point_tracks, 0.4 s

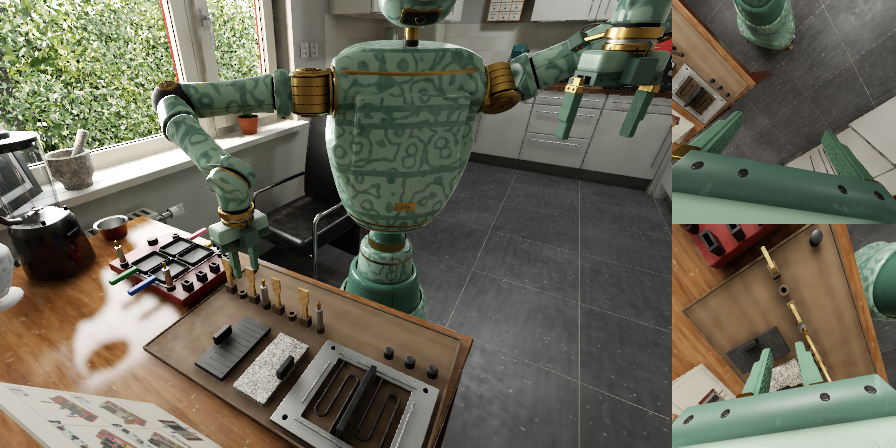R -199 97 735, 0 87 49, 71 -35 62, 32. L 444 -160 567, 0 87 49, 99 -5 10, 110. Base. Camera 595, 0 -87 -49
0: (237.3, 219.5, 0.676)
1: (234.7, 272.2, 0.719)
2: (255.2, 262.1, 0.751)
10: (625.0, 50.3, 0.509)
11: (629.7, 128.4, 0.574)
12: (559.7, 130.5, 0.561)
base: (0.000, 0.000, 0.000)

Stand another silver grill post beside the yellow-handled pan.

0: (287.9, 229.2, 0.649)
1: (282.0, 283.2, 0.692)
2: (301.2, 272.3, 0.724)
10: (625.1, 50.4, 0.509)
11: (629.7, 128.5, 0.574)
12: (559.8, 130.5, 0.561)
